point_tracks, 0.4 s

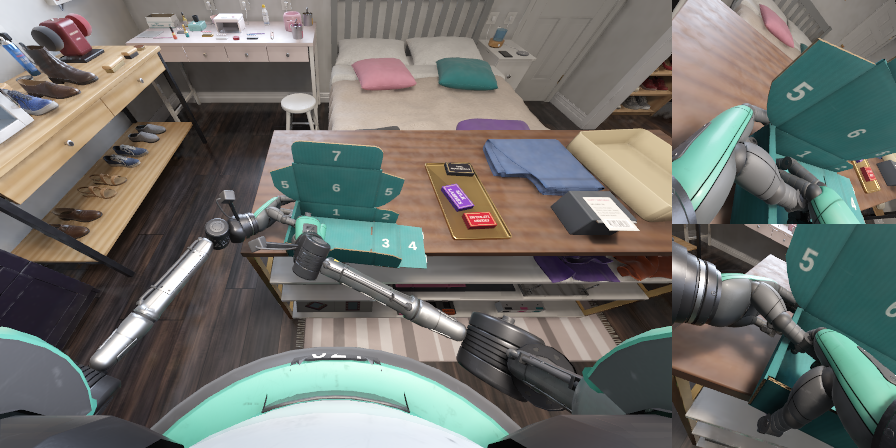R -101 48 622, -25 42 87, 7 -89 45, 96, tips 16 -8 123, 22 103 125, 6 106 125, -10 40 66, -21 39 59. L -86 -34 622, 98 12 17, 4 68 -73, 96, tips 15 11 123, 23 -99 126, 7 -107 125, -10 -40 65, -21 -39 60. Base. Head 0 52. Camera 1373, 0 -58 -81
0: (304.4, 221.8, 0.517)
1: (295.4, 260.3, 0.596)
2: (301.4, 221.6, 0.648)
3: (0.016, -0.008, 0.123)
4: (0.022, 0.103, 0.125)
5: (0.006, 0.106, 0.125)
6: (-0.010, 0.040, 0.066)
7: (-0.021, 0.039, 0.059)
10: (259.2, 205.0, 0.602)
11: (302.5, 225.3, 0.580)
12: (305.1, 198.2, 0.664)
13: (0.015, 0.011, 0.123)
14: (0.023, -0.099, 0.126)
15: (0.007, -0.107, 0.125)
16: (-0.010, -0.040, 0.065)
17: (-0.021, -0.039, 0.060)
base: (0.000, 0.000, 0.000)
head: (-0.001, 0.900)

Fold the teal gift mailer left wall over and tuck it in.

0: (300.5, 221.2, 0.516)
1: (292.8, 258.5, 0.595)
2: (297.3, 223.6, 0.643)
3: (0.016, -0.007, 0.124)
4: (0.030, 0.091, 0.127)
6: (-0.009, 0.040, 0.066)
7: (-0.021, 0.039, 0.060)
10: (262.8, 205.7, 0.601)
11: (306.3, 225.6, 0.579)
12: (308.4, 199.0, 0.662)
13: (0.017, 0.008, 0.124)
14: (0.023, -0.094, 0.127)
15: (0.006, -0.107, 0.126)
16: (-0.010, -0.040, 0.069)
